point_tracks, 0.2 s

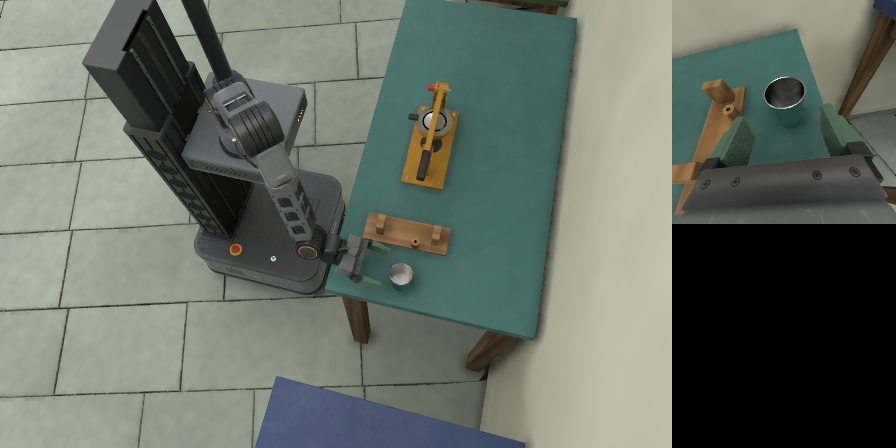R 110 110 1410, 92 35 15, -28 89 -35, 82. Base. Camera 1416, -9 -39 -92
0: (334.8, 249.9, 1.392)
1: (383.2, 247.7, 1.428)
2: (373.1, 284.5, 1.392)
base: (0.000, 0.000, 0.000)

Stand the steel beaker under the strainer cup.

0: (341.4, 253.6, 1.398)
1: (389.4, 251.3, 1.434)
2: (379.5, 288.1, 1.398)
